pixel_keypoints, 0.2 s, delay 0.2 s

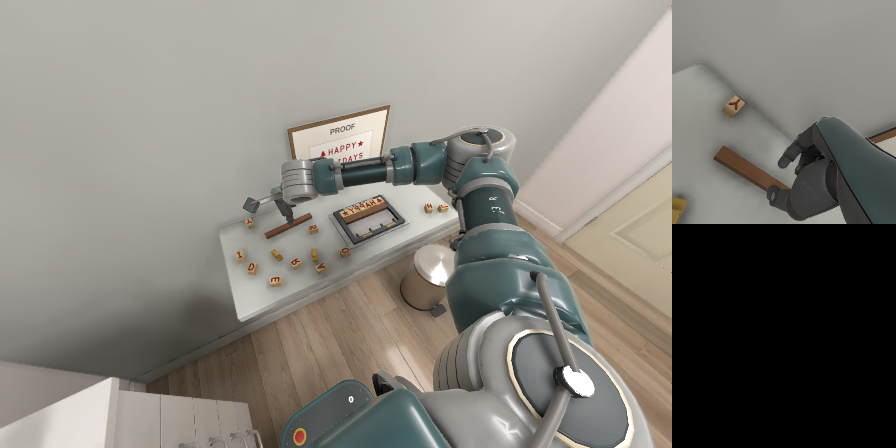R -143 -22 648, 0 63 77, -55 -64 53, 11, tips 15 28 125, 15 65 126, 6 43 74, -10 40 66, -22 39 59. Camera 1380, 0 -64 -77

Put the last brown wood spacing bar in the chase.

R445452540454502535450491534t500500500i500501500m500500499r500500500l500500500
